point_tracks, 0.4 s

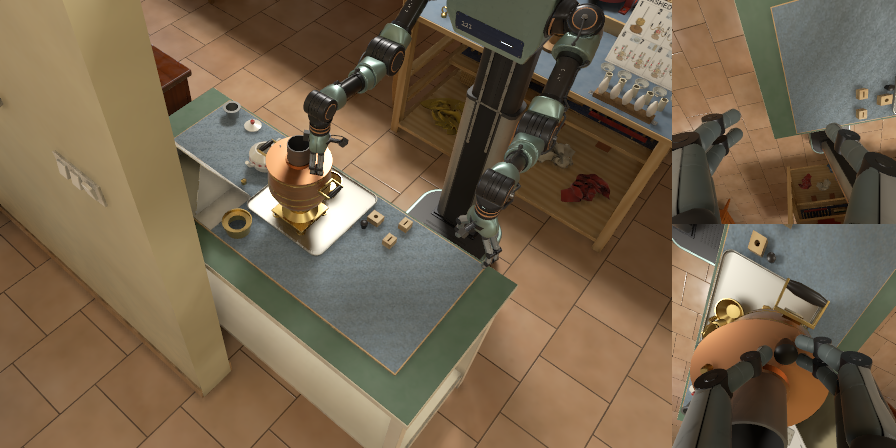R -51 -175 1834, -4 61 79, -18 78 -60, 24, tips 0 -21 145, 12 20 146, -12 20 147. L 356 60 1584, -4 61 79, -57 -66 49, 92, tips 0 55 145, 12 -55 146, -12 -54 147. Base. Camera 1664, 4 -61 -80
0: (318.6, 135.7, 1.739)
1: (319.3, 159.3, 1.847)
2: (316.4, 169.9, 1.821)
3: (0.000, -0.021, 0.145)
4: (0.012, 0.020, 0.146)
5: (-0.012, 0.020, 0.147)
10: (482.9, 217.3, 1.489)
11: (457.9, 231.5, 1.612)
12: (487.3, 261.1, 1.557)
13: (0.000, 0.055, 0.145)
14: (0.012, -0.055, 0.146)
15: (-0.012, -0.054, 0.147)
base: (0.000, 0.000, 0.000)

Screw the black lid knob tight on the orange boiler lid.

0: (318.1, 135.6, 1.739)
1: (317.0, 161.4, 1.841)
2: (317.9, 167.3, 1.827)
3: (0.000, -0.012, 0.143)
4: (0.012, 0.014, 0.145)
5: (-0.012, 0.014, 0.145)
10: (482.8, 217.4, 1.489)
11: (457.9, 231.6, 1.611)
12: (487.2, 261.0, 1.557)
13: (0.000, 0.056, 0.145)
15: (-0.012, -0.055, 0.147)
